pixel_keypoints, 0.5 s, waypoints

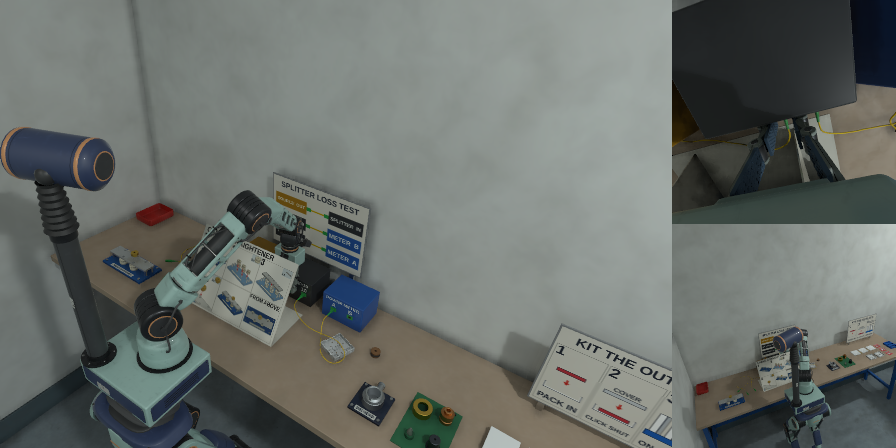R -177 235 1683, -7 83 56, 84 35 -42, 26. Base. Camera 1977, 8 -85 -53

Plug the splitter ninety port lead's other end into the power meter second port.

R445516478441551480448560473 B500500500
